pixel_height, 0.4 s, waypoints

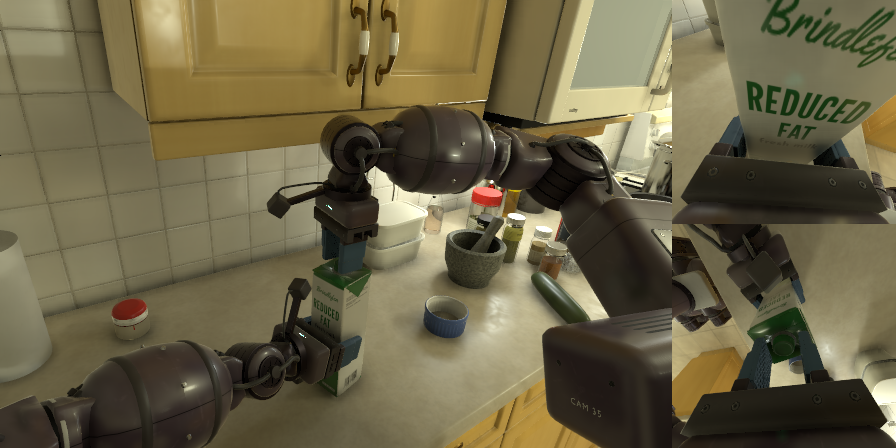R 24 307 543, -1 100 -1, -52 0 85, 36. L 21 457 538, 65 25 72, 74 0 -67, 68. Camera 553, 2 42 91, 100 -5 0

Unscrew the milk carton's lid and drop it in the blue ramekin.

R341264233500500500483 L334336096500501500494
